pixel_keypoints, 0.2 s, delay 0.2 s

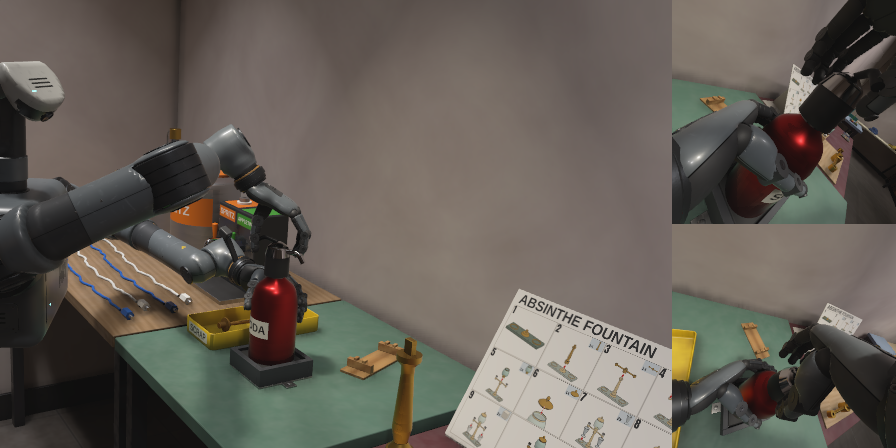R -115 45 1553, -8 97 25, 100 8 -1, 63, tips 0 3 121, 27 83 125, 6 83 125, -17 93 121. L -123 161 1560, 12 53 -84, -99 -3 -15, 87, tips 17 6 124, 28 -97 124, 6 -97 125, -17 -97 122. Base. Camera 681, 7 -97 -24

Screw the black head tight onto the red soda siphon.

R445445496416531493466535498t511493502i501514500m500515500r500505500 L435566500416618501462619500t501466502i501522501m499516499r498507501 B500500500
